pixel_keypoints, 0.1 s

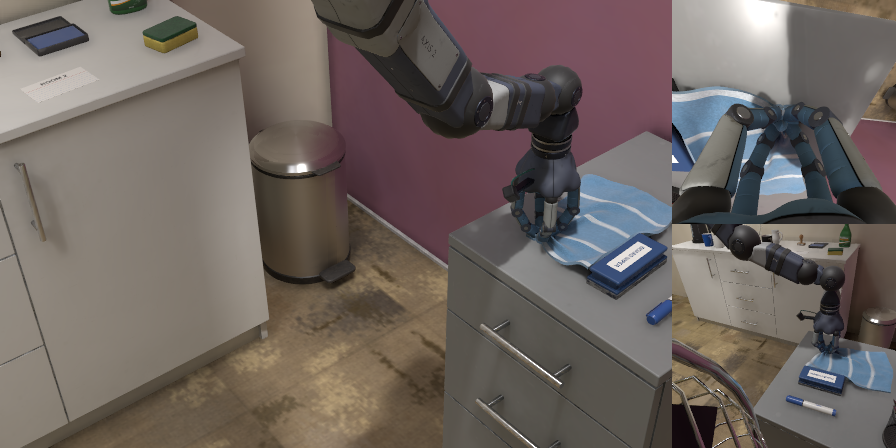R 331 7 1515, 5 80 59, 2 -59 80, 8, tips 0 -14 146, 11 -2 146, 0 10 146, -13 -1 146. Base. Camera 1615, -5 -80 -59

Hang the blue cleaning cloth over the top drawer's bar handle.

R710406495705505497702494493t500529479i461502466m500459464r540501467
